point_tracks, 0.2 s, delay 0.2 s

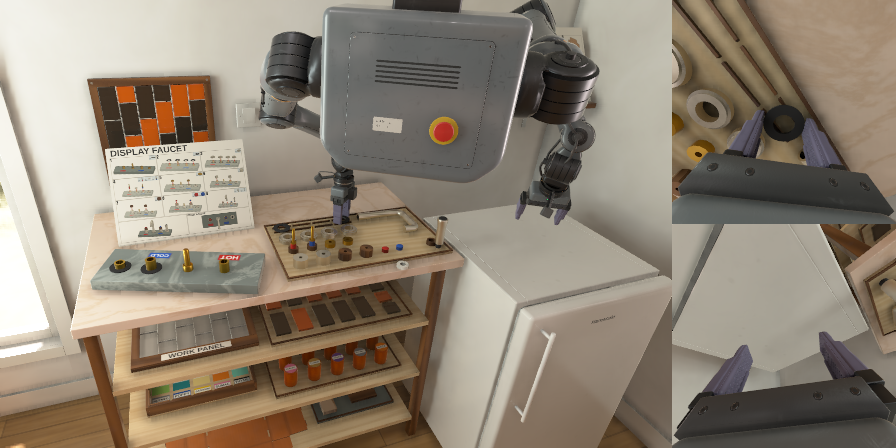R 570 -23 1293, 7 56 83, -97 -15 18, 94. L 19 -26 1583, -4 88 47, 42 -42 81, 55. Base. Camera 766, 4 -88 -48
0: (550.2, 188.7, 1.194)
1: (558.1, 218.0, 1.282)
2: (515.6, 212.1, 1.303)
10: (342.3, 183.6, 1.526)
11: (344.9, 211.3, 1.613)
12: (336.1, 220.0, 1.553)
base: (0.000, 0.000, 0.000)

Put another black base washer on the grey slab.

0: (550.1, 188.6, 1.194)
1: (558.0, 218.0, 1.282)
2: (515.5, 212.1, 1.303)
10: (335.4, 167.7, 1.468)
11: (336.7, 197.5, 1.553)
12: (330.9, 205.4, 1.498)
